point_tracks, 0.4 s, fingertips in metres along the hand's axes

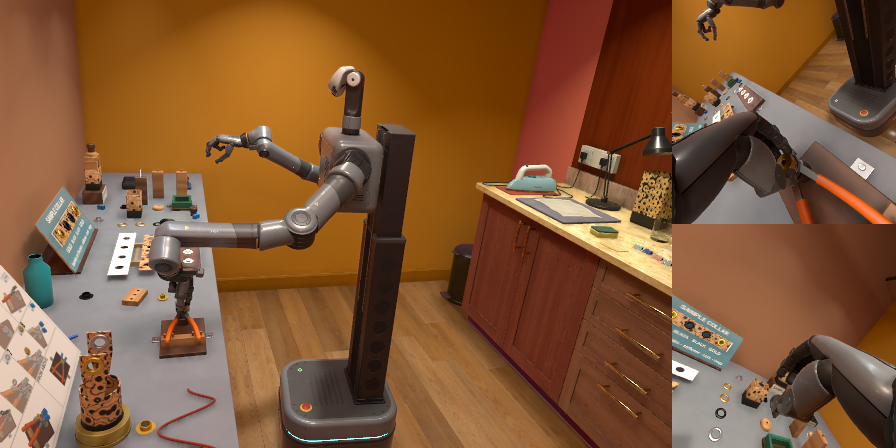R -504 -276 2070, -65 72 25, -76 -61 -22, 26, tips 16 25 124, 25 68 124, 6 68 124, -13 40 66. L -430 225 1414, -10 93 34, 2 34 -94, 19, tips 17 -28 123, 25 -65 125, 6 -64 124, -14 -43 56. Base. Camera 809, 9 -93 -34
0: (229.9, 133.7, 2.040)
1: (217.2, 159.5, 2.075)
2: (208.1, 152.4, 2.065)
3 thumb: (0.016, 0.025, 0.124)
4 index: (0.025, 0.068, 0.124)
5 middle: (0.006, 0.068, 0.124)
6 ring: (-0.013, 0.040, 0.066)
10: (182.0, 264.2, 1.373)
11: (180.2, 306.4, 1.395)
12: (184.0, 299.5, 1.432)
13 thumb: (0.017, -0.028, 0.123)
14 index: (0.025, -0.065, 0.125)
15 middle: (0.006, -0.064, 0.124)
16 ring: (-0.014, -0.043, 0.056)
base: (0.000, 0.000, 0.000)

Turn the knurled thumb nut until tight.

0: (229.7, 133.7, 2.039)
1: (217.0, 159.6, 2.075)
2: (207.9, 152.5, 2.065)
3 thumb: (0.016, 0.026, 0.124)
4 index: (0.026, 0.068, 0.124)
10: (181.3, 264.5, 1.371)
11: (179.0, 305.0, 1.402)
12: (184.8, 301.5, 1.423)
13 thumb: (0.017, -0.042, 0.119)
14 index: (0.024, -0.057, 0.123)
15 middle: (0.006, -0.057, 0.122)
16 ring: (-0.013, -0.043, 0.056)
